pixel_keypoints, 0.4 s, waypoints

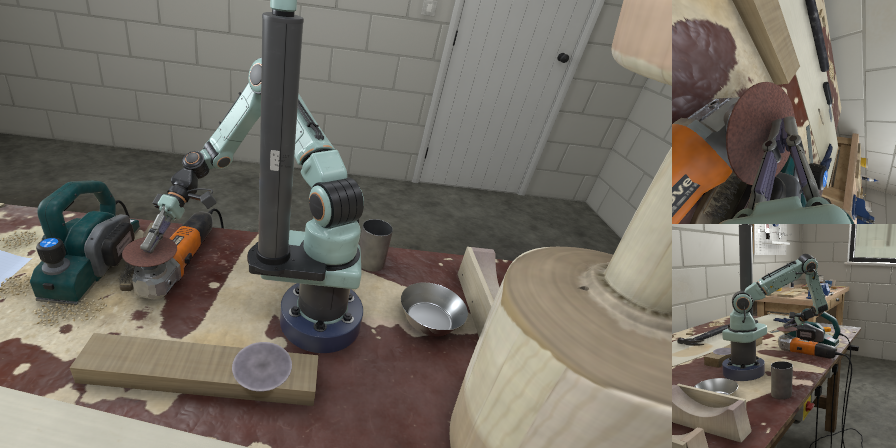R -370 40 823, -31 85 -43, -4 -47 -88, 0. Camera 643, 11 -84 -54

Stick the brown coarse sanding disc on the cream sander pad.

R358418502335498527323481495
